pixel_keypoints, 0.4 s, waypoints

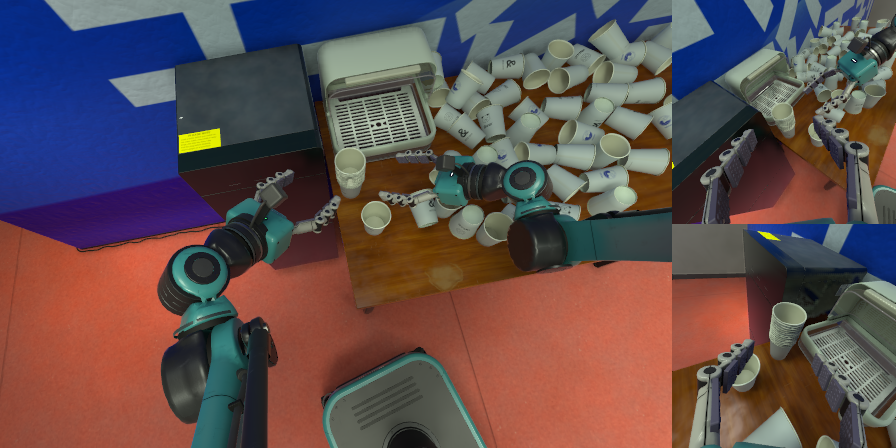R 126 -101 731, -74 -14 65, 41 -86 28, 85. L -45 -56 584, 46 -48 75, 85 49 -21, 84. Camera 813, -4 -34 -94

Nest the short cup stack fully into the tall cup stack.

R612433497549459497567399497 L430500500
